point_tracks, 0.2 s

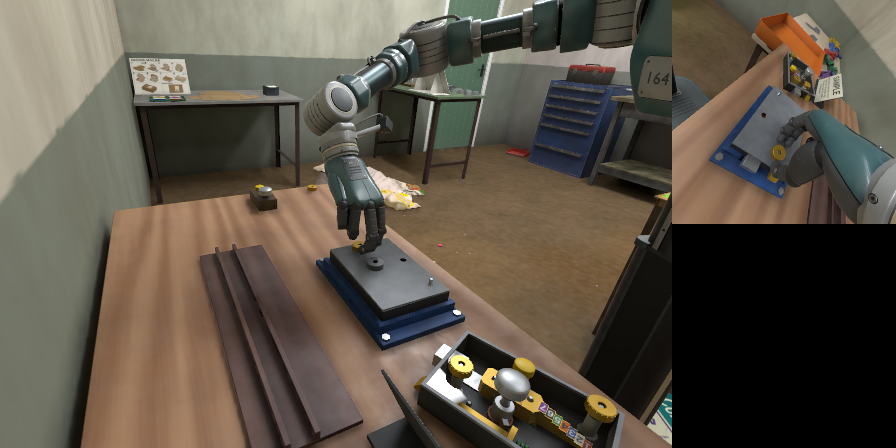R 41 26 612, -5 89 45, 45 42 -79, 31, tips 15 23 124, 24 69 125, 6 70 125, -10 40 66, -21 39 60. Base. Camera 361, 4 -89 -45
0: (365.1, 170.4, 0.559)
1: (351.7, 231.5, 0.633)
2: (367.0, 245.2, 0.592)
3: (0.015, 0.023, 0.124)
4: (0.024, 0.069, 0.125)
5: (0.006, 0.070, 0.125)
6: (-0.010, 0.040, 0.066)
7: (-0.021, 0.039, 0.060)
base: (0.000, 0.000, 0.000)

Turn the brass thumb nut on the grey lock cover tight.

0: (365.1, 170.4, 0.558)
1: (346.3, 233.9, 0.623)
2: (372.6, 242.8, 0.599)
4: (0.024, 0.070, 0.125)
